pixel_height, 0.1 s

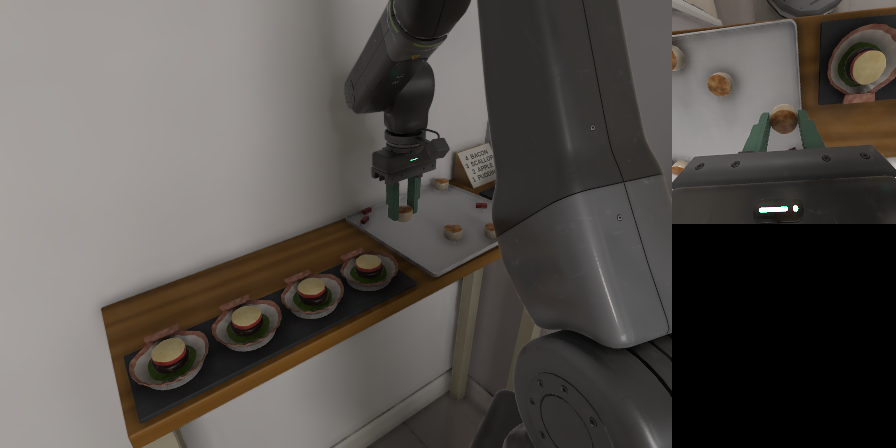R 105 363 681, 0 100 0, -84 0 -54, 35. Base. Camera 443, -3 49 87, 100 6 0

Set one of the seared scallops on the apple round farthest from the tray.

R384210095500500500499 B500500500
